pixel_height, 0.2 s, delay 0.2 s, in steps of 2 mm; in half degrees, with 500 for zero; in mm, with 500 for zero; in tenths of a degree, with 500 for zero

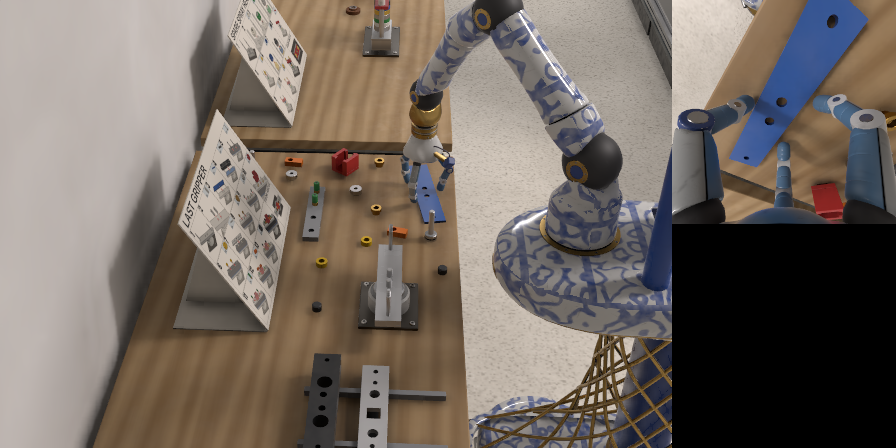R 181 1270 1846, -1 100 0, -99 -1 -11, 75, tips 0 -46 147, 39 23 147, -39 23 147. Base. Camera 2142, -1 60 80, 100 2 0

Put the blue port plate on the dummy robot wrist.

R420187434500500500501t500500500i501500500m499500500 B500500500
